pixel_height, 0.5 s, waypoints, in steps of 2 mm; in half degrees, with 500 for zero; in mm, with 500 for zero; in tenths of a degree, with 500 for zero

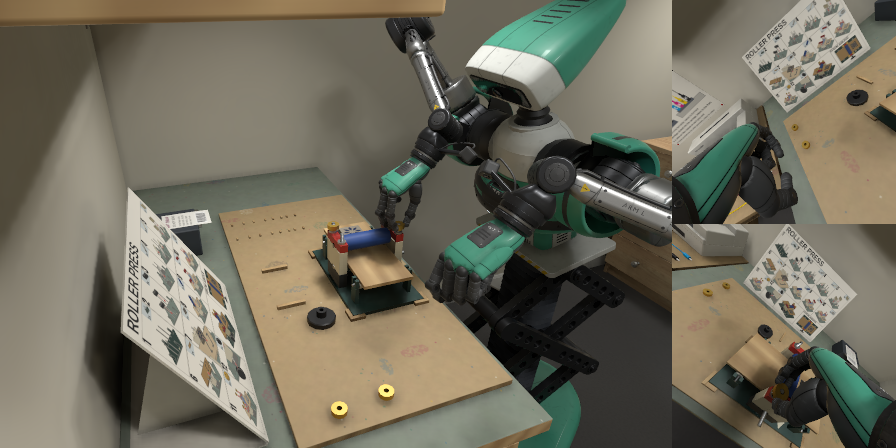R 139 465 869, 0 100 0, -90 0 -43, 18, tips 14 30 124, 24 62 125, 7 64 125, -10 43 56, -22 42 51. L 188 431 558, -1 100 0, 93 1 36, 12, tips 17 -28 107, 17 -66 108, 7 -43 74, -10 -40 66, -21 -39 59. Base. Camera 1415, 0 47 88, 100 -1 0

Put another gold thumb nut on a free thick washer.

R398222475500479499507t500496500i500504500m500503500r500501501l501500501 L457299492500500500499t500500500i500500500m500500500r500500499l501500500 B500500500
